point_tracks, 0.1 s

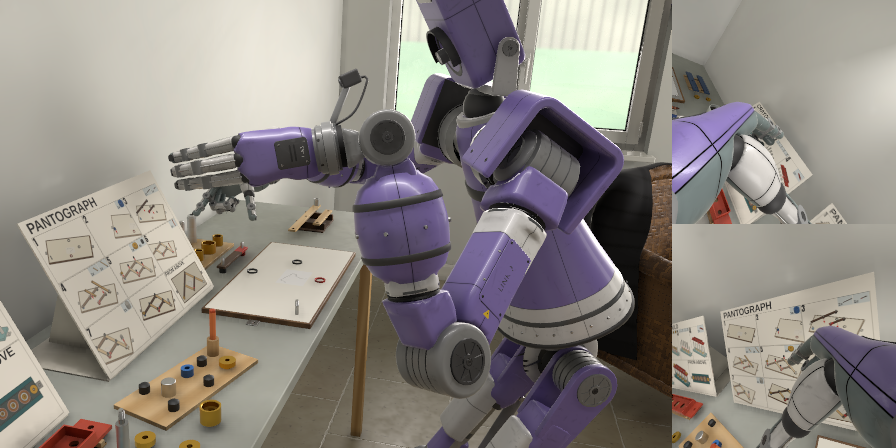R -226 -21 1297, -12 79 -60, -99 -8 11, 71, tips 15 -12 123, 15 105 124, 6 43 74, -10 40 66. L -156 -87 823, -78 6 62, 60 -20 78, 96, tips 15 12 123, 21 -106 124, 4 -106 125, -13 -107 122. Base. Camera 1422, 4 -95 -30
0: (236.4, 168.7, 1.369)
1: (245.4, 214.1, 1.292)
2: (201.9, 210.8, 1.302)
3: (0.015, -0.012, 0.123)
4: (0.015, 0.105, 0.124)
5: (0.006, 0.043, 0.074)
6: (-0.010, 0.040, 0.066)
10: (281.8, 142.6, 0.749)
11: (245.7, 150.3, 0.868)
12: (178.3, 161.0, 0.778)
13: (0.015, 0.012, 0.123)
14: (0.021, -0.106, 0.124)
15: (0.004, -0.106, 0.125)
16: (-0.013, -0.107, 0.122)
base: (0.000, 0.000, 0.000)

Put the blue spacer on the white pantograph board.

0: (225.0, 178.7, 1.334)
1: (235.1, 226.4, 1.263)
2: (196.8, 224.5, 1.264)
3: (0.015, -0.001, 0.124)
4: (0.015, 0.094, 0.125)
10: (281.3, 143.0, 0.749)
11: (245.2, 150.6, 0.868)
12: (177.8, 161.4, 0.778)
